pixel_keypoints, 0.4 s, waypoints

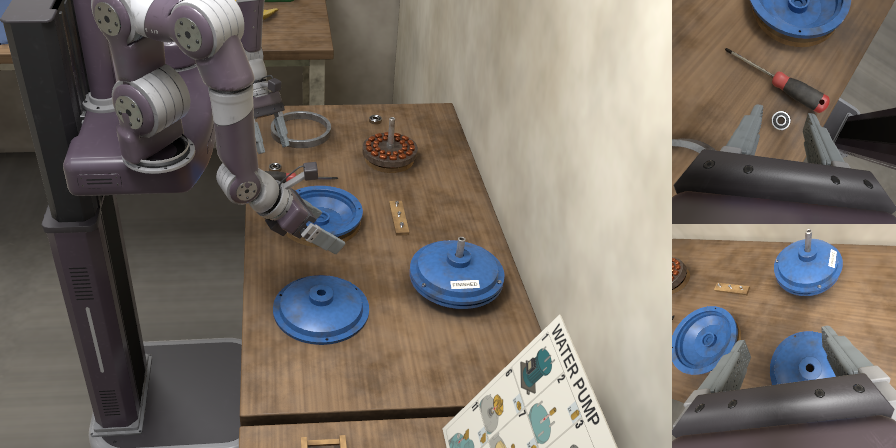R -22 11 1477, 63 38 67, 43 56 -71, 94. L -154 -192 1904, 27 96 9, -88 29 -38, 54. Base. Camera 1080, 2 -79 -61

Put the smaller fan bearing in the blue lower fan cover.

R444470500 L425338510425414510452403510 B500500500
